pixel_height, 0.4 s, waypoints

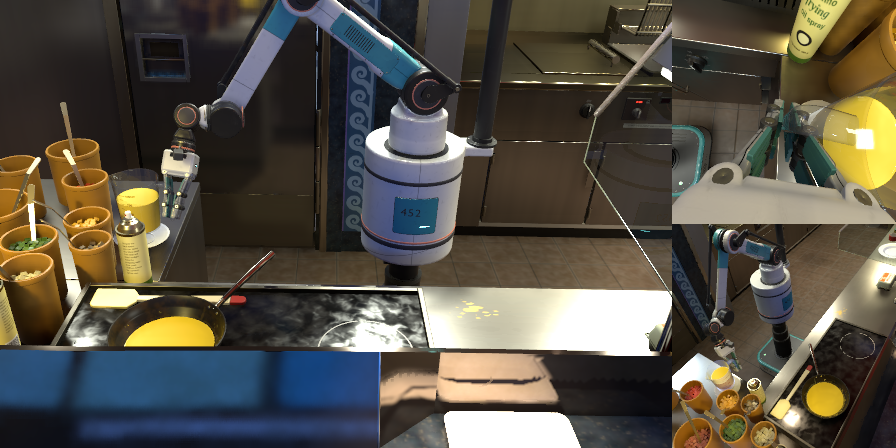R -414 822 1469, -13 83 -54, -99 -6 15, 10. Camera 862, 1 50 87, 100 -3 0

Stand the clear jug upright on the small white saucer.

R171216024500501503491
